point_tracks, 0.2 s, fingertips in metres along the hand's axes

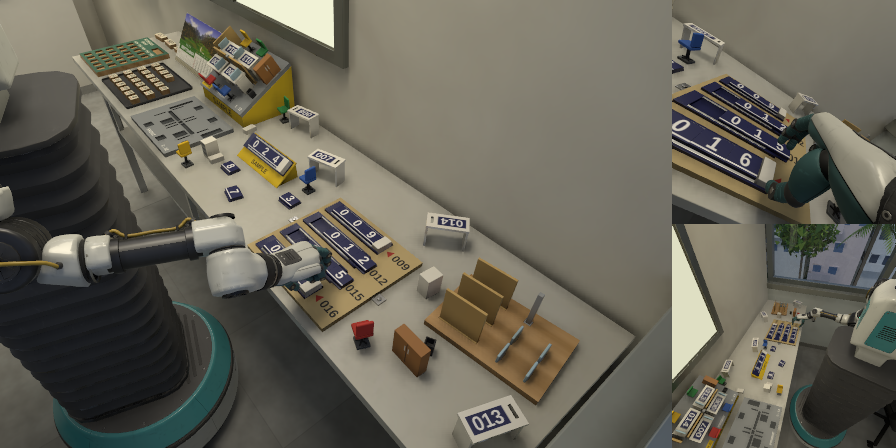R -58 105 905, 22 51 83, 75 -63 19, 52, tips 15 13 124, 24 81 126, 6 80 125, -10 41 64, -22 40 59. Base. Camera 754, -1 -74 -68
0: (289.1, 247.1, 0.805)
1: (293.5, 285.6, 0.899)
2: (320.2, 262.6, 0.912)
3 thumb: (0.015, 0.013, 0.124)
4 index: (0.024, 0.081, 0.126)
5 middle: (0.006, 0.080, 0.125)
6 ring: (-0.010, 0.041, 0.064)
7 little: (-0.022, 0.040, 0.059)
base: (0.000, 0.000, 0.000)

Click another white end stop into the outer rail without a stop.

0: (289.5, 247.3, 0.806)
1: (293.8, 285.7, 0.899)
2: (320.3, 262.9, 0.913)
3 thumb: (0.015, 0.013, 0.125)
4 index: (0.024, 0.080, 0.126)
5 middle: (0.006, 0.080, 0.124)
6 ring: (-0.010, 0.040, 0.066)
7 little: (-0.021, 0.040, 0.059)
